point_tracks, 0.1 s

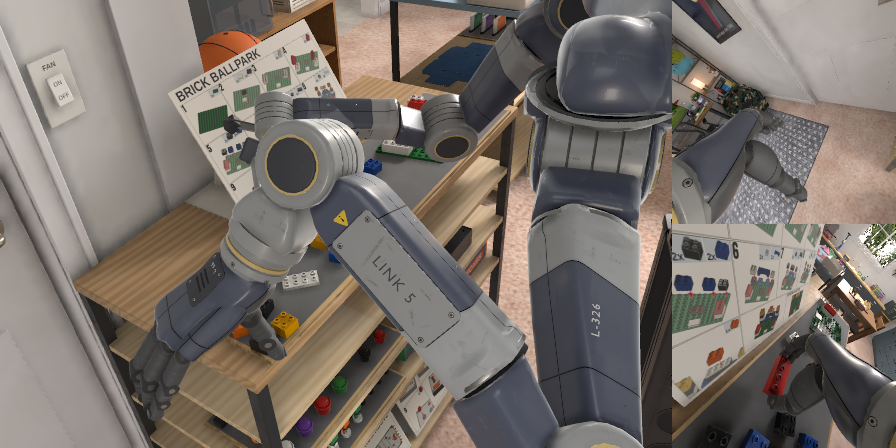R -62 -81 1252, 8 79 61, 33 -60 73, 58, tips 15 10 124, 24 83 125, 6 83 125, -10 43 56, -22 42 51. L -113 137 599, 9 79 61, 95 -26 20, 96, tips 15 12 123, 21 -106 124, 4 -106 125, -13 -107 122, -28 -104 102. Base. Camera 755, -9 -79 -60
0: (296.9, 128.8, 1.179)
1: (296.4, 193.1, 1.224)
2: (310.9, 171.5, 1.281)
3: (0.015, 0.010, 0.124)
4: (0.024, 0.083, 0.125)
5: (0.006, 0.083, 0.125)
6: (-0.010, 0.043, 0.056)
7: (-0.022, 0.042, 0.051)
10: (186.9, 272.9, 0.526)
11: (274.6, 348.9, 0.611)
12: (154.3, 385.7, 0.587)
13: (0.015, 0.012, 0.123)
14: (0.021, -0.106, 0.124)
15: (0.004, -0.106, 0.125)
16: (-0.013, -0.107, 0.122)
17: (-0.028, -0.104, 0.102)
base: (0.000, 0.000, 0.000)

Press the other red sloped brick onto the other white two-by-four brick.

0: (308.3, 120.7, 1.193)
1: (311.8, 182.8, 1.241)
2: (318.0, 165.4, 1.290)
3: (0.016, 0.037, 0.120)
4: (0.023, 0.070, 0.124)
5: (0.006, 0.070, 0.123)
6: (-0.011, 0.042, 0.057)
7: (-0.021, 0.042, 0.051)
10: (186.9, 272.7, 0.527)
11: (274.6, 348.9, 0.611)
12: (154.3, 385.7, 0.587)
